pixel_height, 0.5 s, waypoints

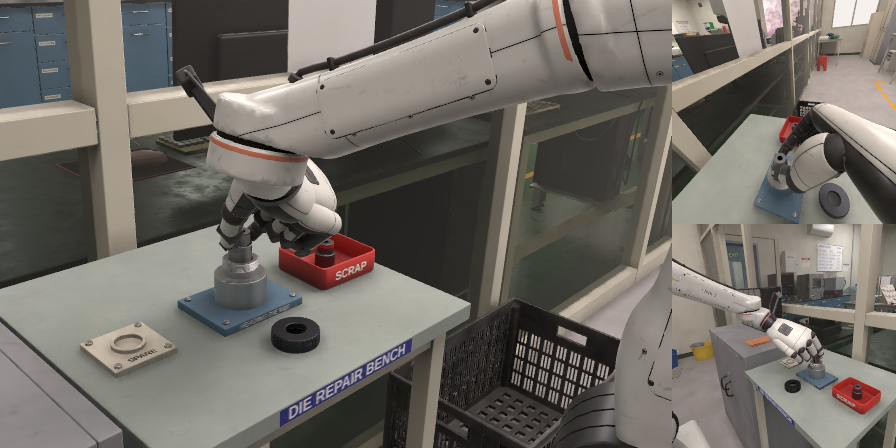R -101 347 827, -47 77 43, 67 0 74, 6, tips 22 48 176, 22 86 179, 9 63 89, -14 60 80, -31 60 73. Camera 453, 2 37 93, 100 -4 0

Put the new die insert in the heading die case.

R242239098500500500494t501516496i503482494m500501500r499501499l501500500
